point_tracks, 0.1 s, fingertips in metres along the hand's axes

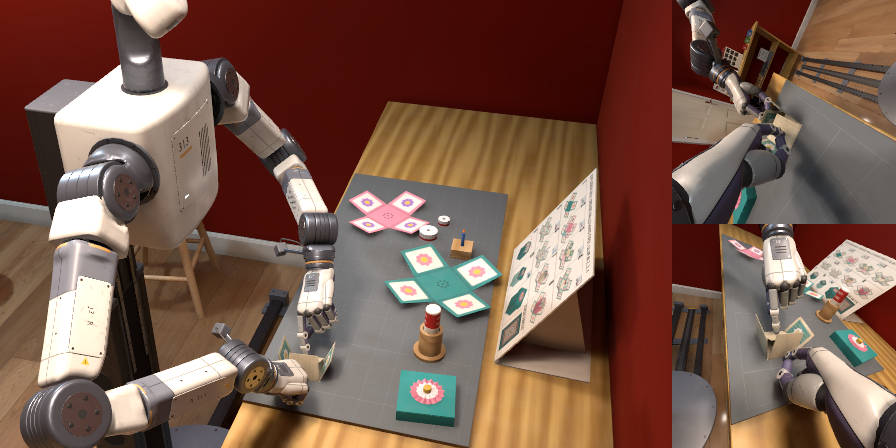R -109 338 1491, -12 72 68, 81 -32 49, 0, tips 33 78 95, 28 109 122, 6 40 64, -10 38 58, -22 37 54. L -22 231 1611, 36 86 37, 41 -50 76, 0, tips 33 -78 94, 28 -109 122, 5 -40 64, -10 -38 58, -22 -37 55. Base. Camera 1123, 1 -83 -55
0: (283.7, 360.2, 1.409)
1: (274.5, 399.4, 1.486)
2: (283.2, 394.9, 1.496)
3 thumb: (0.033, 0.078, 0.095)
4 index: (0.028, 0.109, 0.122)
5 middle: (0.006, 0.040, 0.064)
6 ring: (-0.010, 0.038, 0.058)
7 little: (-0.022, 0.037, 0.054)
10: (302.7, 285.9, 1.567)
11: (326.4, 330.4, 1.618)
12: (322.4, 336.2, 1.603)
13 thumb: (0.033, -0.078, 0.094)
14 index: (0.028, -0.109, 0.122)
15 middle: (0.005, -0.040, 0.064)
16 ring: (-0.010, -0.038, 0.058)
17 little: (-0.022, -0.037, 0.055)
base: (0.000, 0.000, 0.000)

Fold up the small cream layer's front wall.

0: (283.7, 359.9, 1.410)
1: (274.5, 399.2, 1.486)
2: (283.2, 394.8, 1.496)
4 index: (0.029, 0.111, 0.121)
6 ring: (-0.010, 0.038, 0.059)
10: (302.6, 290.4, 1.573)
11: (326.3, 334.5, 1.624)
12: (322.3, 340.3, 1.609)
13 thumb: (0.033, -0.079, 0.095)
14 index: (0.029, -0.110, 0.121)
16 ring: (-0.010, -0.037, 0.059)
